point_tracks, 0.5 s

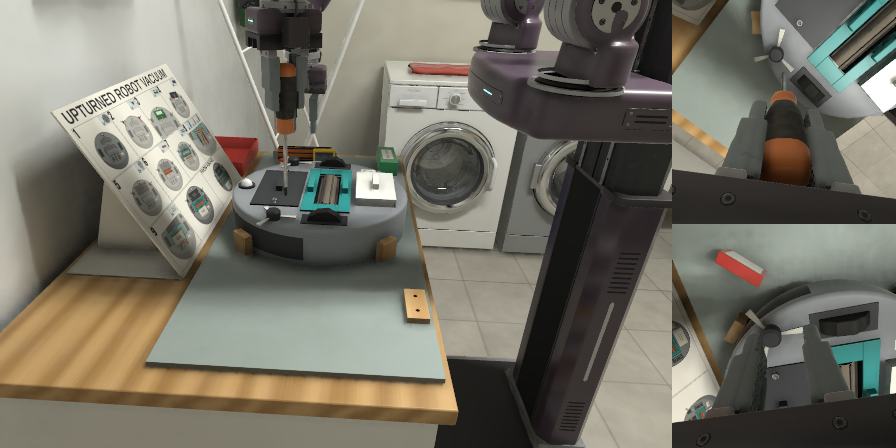R -69 -207 1006, -2 88 47, 100 4 -4, 32. L -75 -182 698, -4 89 46, 85 -21 48, 30. Base. Camera 436, 3 -89 -46
0: (301.5, 66.0, 0.950)
1: (289.9, 124.6, 1.007)
2: (314.6, 125.5, 1.005)
10: (283.0, 9.4, 0.643)
11: (298.8, 97.4, 0.710)
12: (268.1, 100.4, 0.686)
base: (0.000, 0.000, 0.000)

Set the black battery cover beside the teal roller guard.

0: (280.3, 83.9, 0.845)
1: (268.4, 148.3, 0.901)
2: (296.0, 149.4, 0.899)
10: (318.5, 12.7, 0.526)
11: (330.9, 118.2, 0.591)
12: (302.1, 122.0, 0.571)
